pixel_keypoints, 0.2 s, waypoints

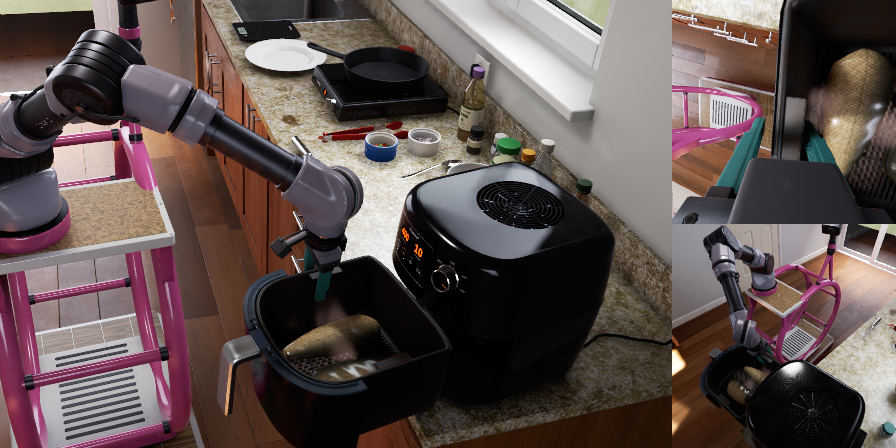R -39 107 1417, -12 62 78, 40 75 -53, 44. Camera 1041, 6 -82 -57

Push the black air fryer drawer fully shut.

R486519492
